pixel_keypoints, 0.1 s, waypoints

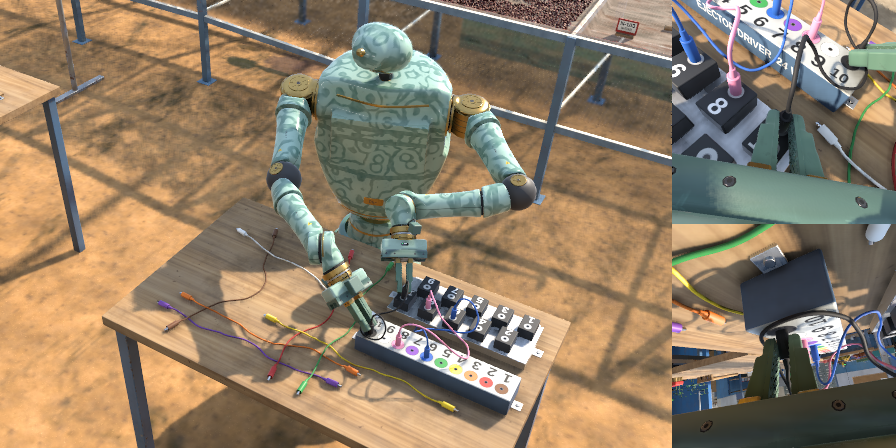R 76 234 1794, 52 85 -4, 70 -41 58, 12. L 168 159 1896, -1 96 -28, -100 -2 -2, 12. Base. Camera 1341, 4 -79 -61

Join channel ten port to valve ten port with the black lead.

R504582499522657495541638505 L566524500554594500579595500 B500500500
